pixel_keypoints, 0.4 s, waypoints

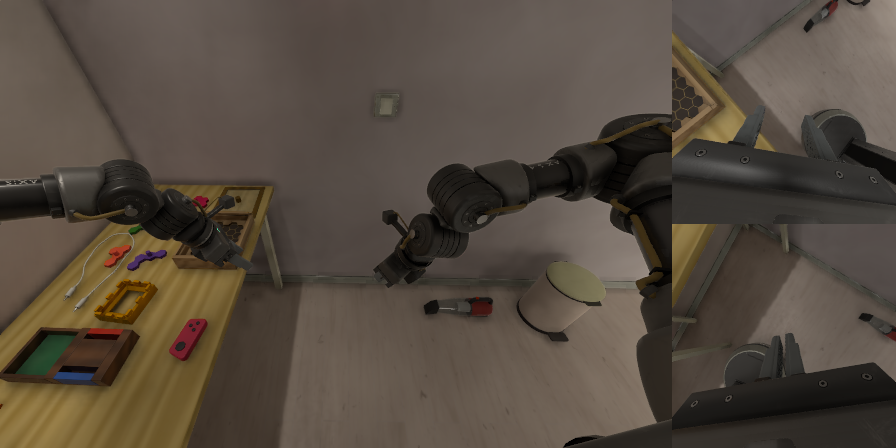R 106 118 608, -29 47 83, 72 -46 51, 6. L -233 83 648, 36 48 80, 60 54 -59, 52. Base. Camera 699, 0 -74 -67

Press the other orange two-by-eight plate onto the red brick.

R571546500540580497549568503 L340518492387555516369536497 B500500500
